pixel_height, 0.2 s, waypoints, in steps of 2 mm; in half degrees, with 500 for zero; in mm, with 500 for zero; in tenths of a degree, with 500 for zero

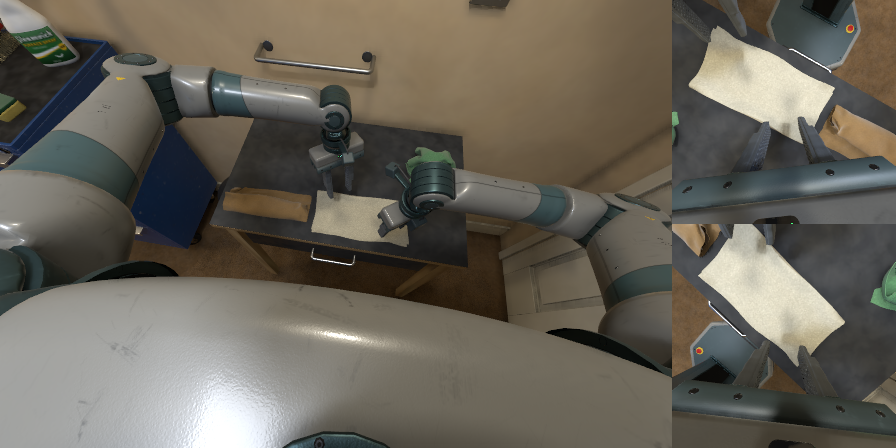R 153 632 274, -7 99 11, 90 1 44, 50. L 10 623 394, 5 99 -12, -89 -1 -45, 49. Base. Camera 1471, 0 91 41, 100 0 0

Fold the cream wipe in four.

R382226417499519499500 L346188420502519500500 B500500500
